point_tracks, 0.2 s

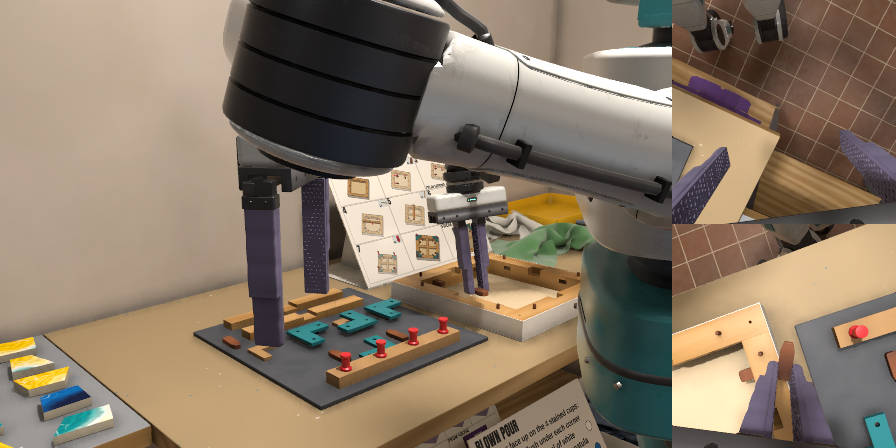R 244 107 1192, 13 99 9, -97 15 -20, 15. L -38 74 641, 2 97 23, -26 22 -94, 128. Base. Camera 458, -2 -97 -23
0: (467.3, 216.3, 1.182)
1: (484.4, 282.9, 1.196)
2: (465.8, 286.2, 1.189)
10: (289.8, 175.6, 0.614)
11: (266.3, 332.2, 0.572)
12: (316.9, 278.8, 0.711)
base: (0.000, 0.000, 0.000)

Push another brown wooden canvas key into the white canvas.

0: (478.4, 214.2, 1.198)
1: (492.0, 280.4, 1.211)
2: (482.2, 282.6, 1.204)
10: (289.5, 175.5, 0.614)
11: (266.0, 331.9, 0.572)
12: (316.7, 278.7, 0.711)
